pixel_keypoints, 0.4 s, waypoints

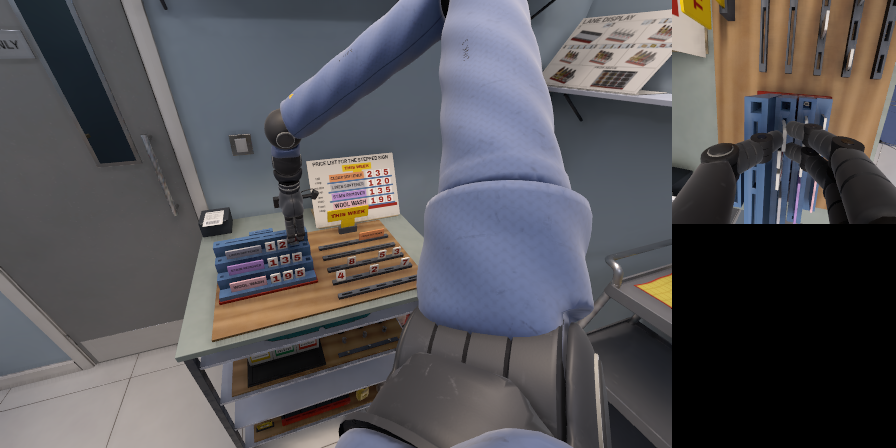R -139 33 847, -4 75 66, 31 63 -71, 0, tips 0 -12 175, 15 11 177, -15 11 177. Base. Head -51 33. Camera 1515, 0 -83 -55

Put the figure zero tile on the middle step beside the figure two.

R454472506457513501458516509t500509496i500493497m500492498 B500500500
